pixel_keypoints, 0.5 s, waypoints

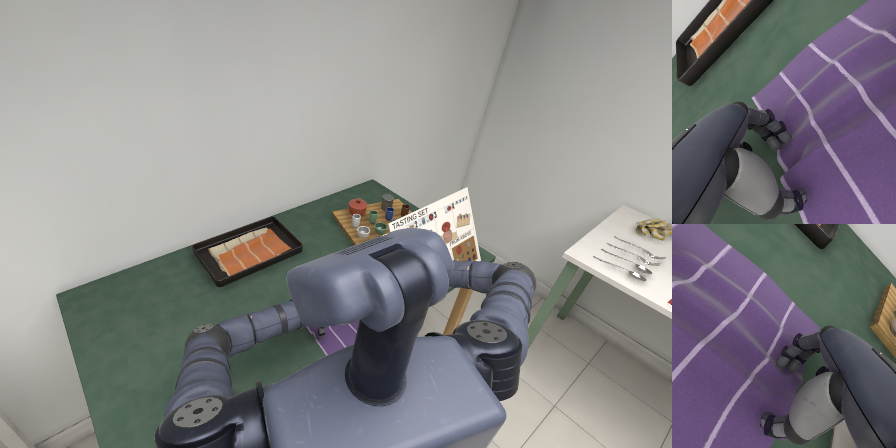R 99 255 1252, -1 84 54, -62 -43 66, 53, tips 15 13 124, 24 79 125, 7 82 126, -10 40 66, -21 39 60. L -66 316 1151, -2 85 53, 56 45 -70, 52, tips 15 -13 124, 24 -81 125, 6 -80 125, -10 -40 66, -22 -39 60. Base. Camera 1760, 7 -80 -59

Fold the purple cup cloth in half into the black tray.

R534576495538626497525610492t500500500i500501500m499497500r500500500l500500500 L479614494486668496475648491t500500500i500501500m500501500r500500500l500500500 B500500500
